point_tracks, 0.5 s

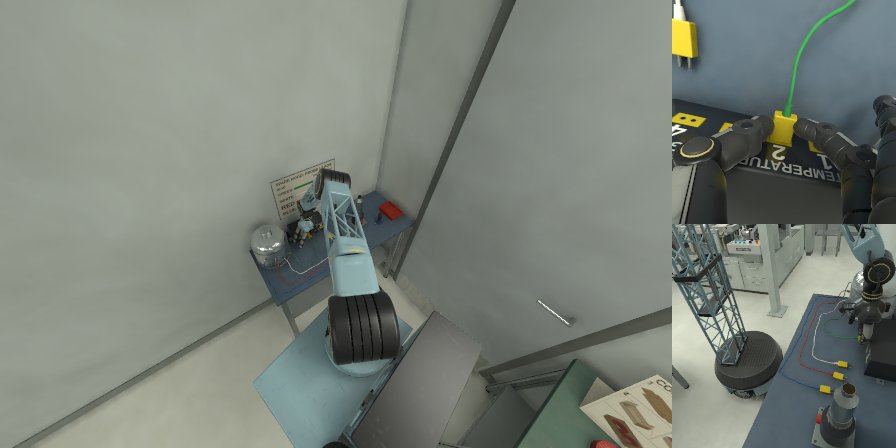R -176 71 1478, -3 62 78, -70 55 -46, 19, tips 0 -22 175, 30 99 175, 0 20 176, -30 99 175. Camera 1217, 0 -66 -75
0: (307.1, 222.4, 1.384)
1: (310.5, 232.1, 1.487)
2: (306.1, 235.5, 1.469)
3: (0.000, -0.022, 0.175)
4: (0.030, 0.099, 0.175)
5: (0.000, 0.020, 0.176)
6: (-0.030, 0.099, 0.175)

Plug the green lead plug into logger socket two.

0: (307.2, 222.8, 1.381)
1: (309.6, 233.0, 1.480)
2: (306.9, 235.1, 1.469)
3: (0.000, -0.007, 0.168)
4: (0.030, 0.098, 0.175)
5: (0.000, -0.005, 0.166)
6: (-0.030, 0.098, 0.175)
